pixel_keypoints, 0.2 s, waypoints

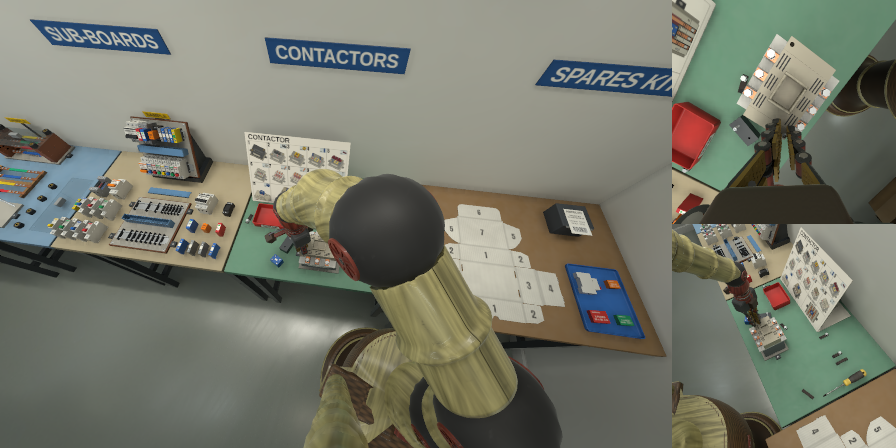R -118 88 861, 0 48 88, 47 77 -42, 8. Camera 933, 0 -47 -88

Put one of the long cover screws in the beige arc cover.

R462515501466534499466540503
